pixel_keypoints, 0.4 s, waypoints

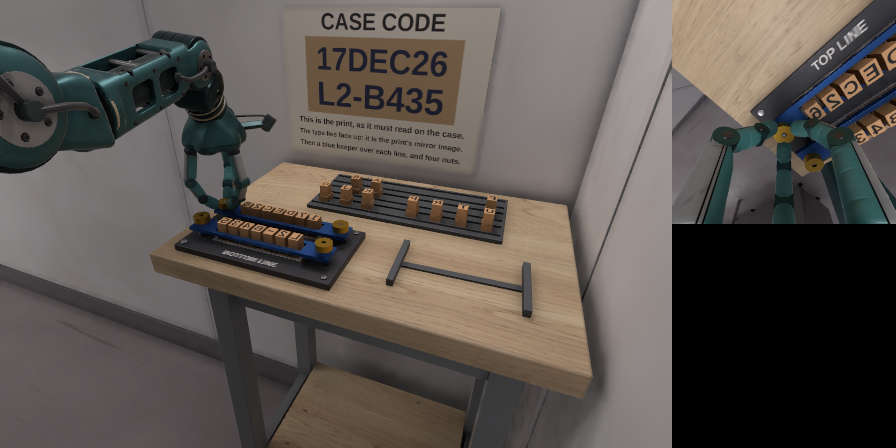R -192 -44 694, 1 87 49, -7 49 -87, 19, tips 0 -18 152, 16 9 152, -15 9 152. Base. Camera 354, -1 -87 -50

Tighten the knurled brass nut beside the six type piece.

R377359499393452502385469496t500497500i501500500m499500500 B500500500
